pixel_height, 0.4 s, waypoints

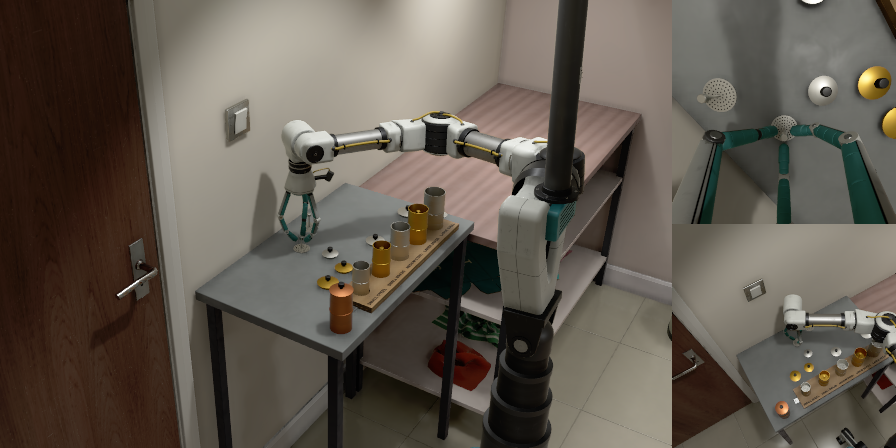R -88 1181 1944, 0 100 0, -18 0 -98, 20, tips 0 -16 199, 14 8 200, -14 8 200. Base. Camera 1223, 0 51 86, 100 0 0

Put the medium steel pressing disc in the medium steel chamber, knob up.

R300235040500500500480t500508498i491494498m509495498 B500500500
